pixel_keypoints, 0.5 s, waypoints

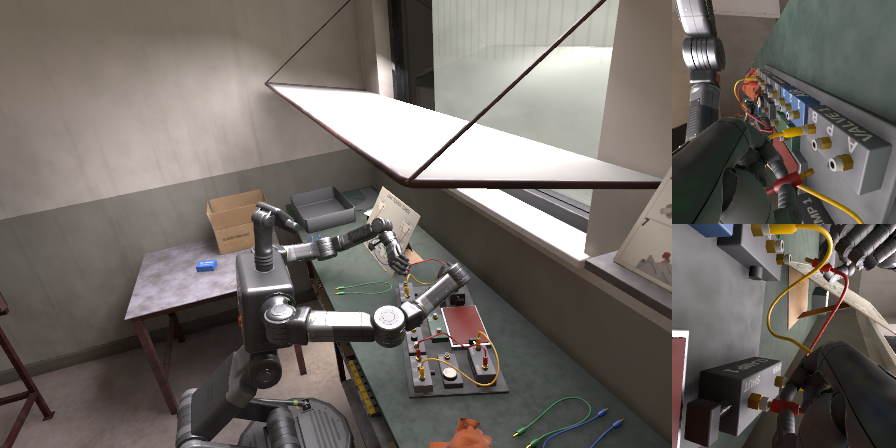R 458 223 1580, 67 34 66, -60 -28 75, 0, tips 14 36 106, 18 57 111, 7 45 63, -10 43 56, -22 42 51. L 292 192 1661, 76 65 0, 38 -44 81, 1, tips 19 -34 107, 19 -55 109, 6 -45 63, -10 -43 56, -22 -42 51. Base. Camera 1025, -13 -90 -42

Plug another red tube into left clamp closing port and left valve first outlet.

R604582504621596506619594502t506522486i506477482m500500500r500499500l501500500 L549541500572569497572571503t501479487i505522483m500500500r500501500l501500500 B500500500
